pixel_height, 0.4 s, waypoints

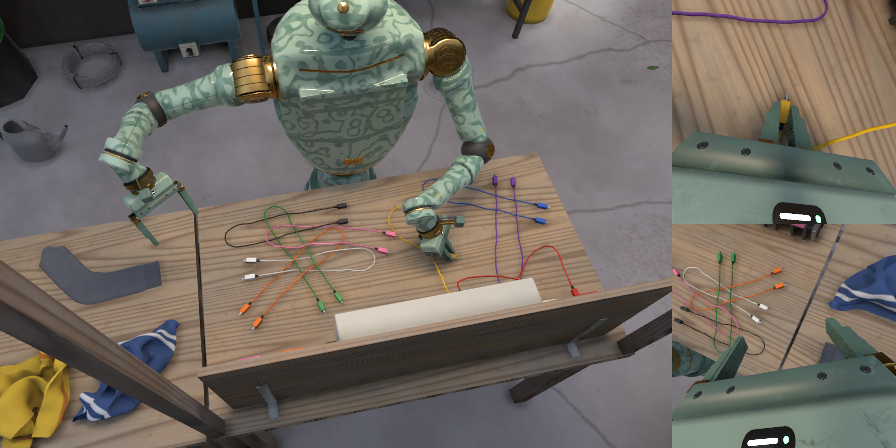R -408 1056 597, 37 86 -36, -69 0 -72, 110. L 316 1304 633, 53 82 -22, -37 0 -93, 13. Base. Camera 1320, -1 87 49, 100 1 0

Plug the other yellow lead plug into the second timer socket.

R173224263 L447248049500504500487 B500500500
